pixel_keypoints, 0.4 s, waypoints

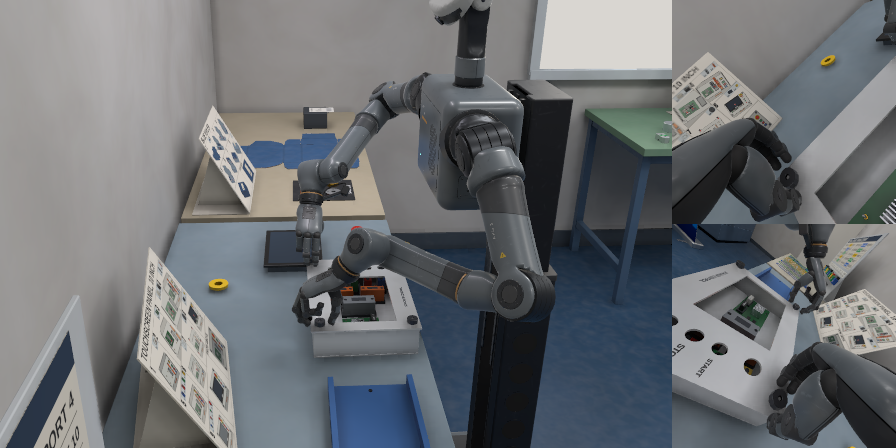R -60 86 1852, -3 91 42, -11 41 -90, 35, tips 16 21 123, 26 73 125, 6 73 124, -13 40 66. L -37 211 1568, 1 91 41, 99 4 -11, 36, tips 17 -20 123, 26 -72 125, 6 -73 125, -13 -40 66. Base. Camera 928, 1 -91 -41

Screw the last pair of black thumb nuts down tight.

R477485499471543493482551504t501506500i499493500m500494500r500500500 L483568501489635510477643491t500490500i499510500m500510500r500500499 B500500500
